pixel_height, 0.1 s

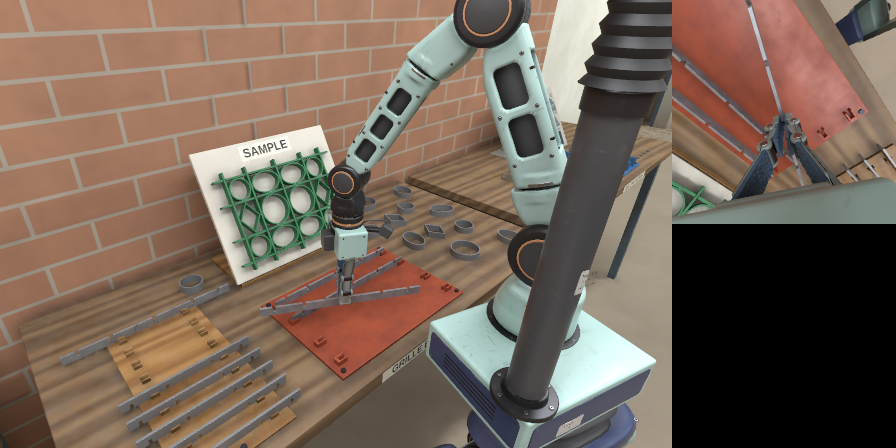R 19 577 738, -3 100 0, 25 1 -97, 5. Base. Camera 650, 0 48 88, 100 0 0

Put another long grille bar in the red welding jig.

R365288071500462500495
